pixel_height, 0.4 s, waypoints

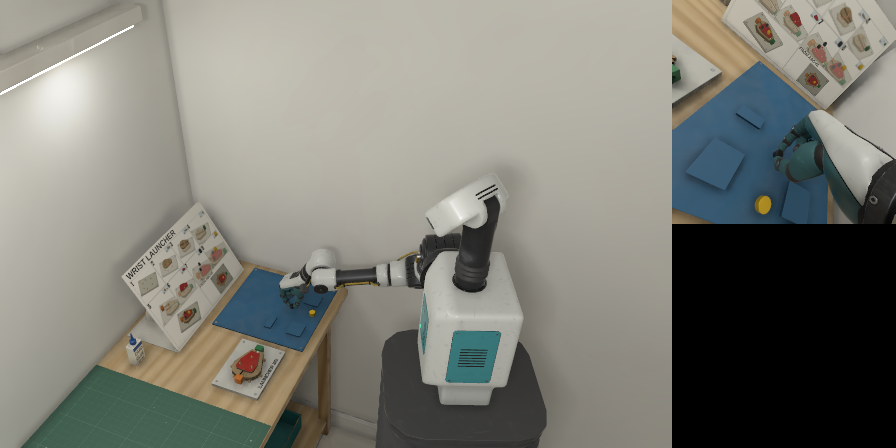R -134 1413 1475, 0 100 1, -93 0 36, 2, tips 15 34 124, 16 58 125, 6 44 70, -10 40 62, -21 39 56. Base. Camera 1450, 0 59 80, 100 -1 0

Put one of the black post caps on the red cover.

R273319052500500500498t501510497i501491497m500500495r500501496l500501497 B500500500
